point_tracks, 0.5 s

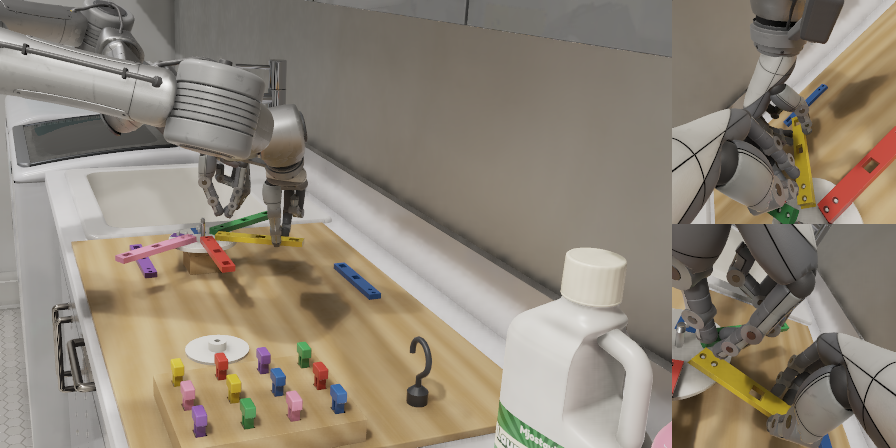R -101 18 1455, -6 95 30, 12 -29 95, 19, tips 15 31 135, 26 66 135, 7 65 135, -11 47 60. L -196 -28 1452, -4 95 31, -98 2 -18, 0, tips 17 -42 134, 26 -58 136, 7 -57 135, -11 -46 62. Base. Camera 541, 4 -95 -30
0: (279.9, 166.5, 1.419)
1: (275.2, 236.4, 1.437)
2: (279.4, 229.8, 1.473)
3: (0.015, 0.031, 0.135)
4: (0.026, 0.066, 0.135)
5: (0.007, 0.065, 0.135)
6: (-0.011, 0.047, 0.060)
10: (223.2, 139.7, 1.415)
11: (217.5, 207.0, 1.450)
12: (229.0, 206.9, 1.454)
13: (0.017, -0.042, 0.134)
14: (0.026, -0.058, 0.136)
15: (0.007, -0.057, 0.135)
16: (-0.011, -0.046, 0.062)
base: (0.000, 0.000, 0.000)

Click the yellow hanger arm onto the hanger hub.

0: (280.1, 162.0, 1.416)
1: (274.7, 232.9, 1.429)
2: (280.1, 224.8, 1.474)
3: (0.015, 0.025, 0.134)
4: (0.026, 0.072, 0.135)
5: (0.007, 0.072, 0.135)
6: (-0.011, 0.046, 0.062)
10: (223.4, 139.1, 1.415)
11: (204.6, 206.6, 1.446)
12: (242.3, 206.1, 1.458)
13: (0.013, -0.019, 0.134)
14: (0.026, -0.081, 0.136)
15: (0.007, -0.082, 0.136)
16: (-0.011, -0.043, 0.071)
